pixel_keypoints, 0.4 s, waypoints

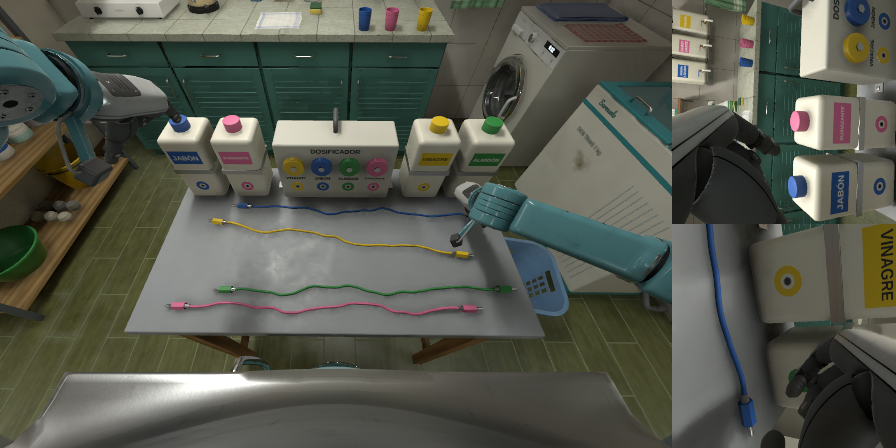R 348 -31 638, 57 37 73, -22 -79 58, 21, tips 17 22 107, 17 72 108, 6 43 74. L -302 -140 405, -49 22 84, -51 71 -48, 72, tips 15 12 123, 16 -105 124, 6 -44 74. Base. Head 0 56. Camera 579, 0 -56 -83

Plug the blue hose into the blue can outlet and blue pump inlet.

R626449570647489540640467544t500499500i500500500m500500500 L297291500283393497335344503t500500500i500500500m500500501 B500500500 E503498
